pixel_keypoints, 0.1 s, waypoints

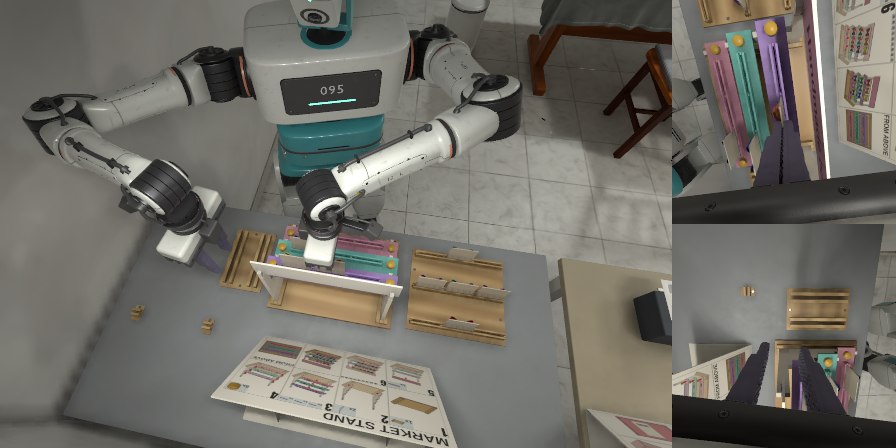R -240 68 716, 2 46 89, 31 -84 43, 40. L -16 78 742, 3 47 88, -18 87 -45, 1. Base. Camera 1730, -2 -47 -88

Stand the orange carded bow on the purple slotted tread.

R362509500376567500390529500 L489519511491560512493550508 B500500500
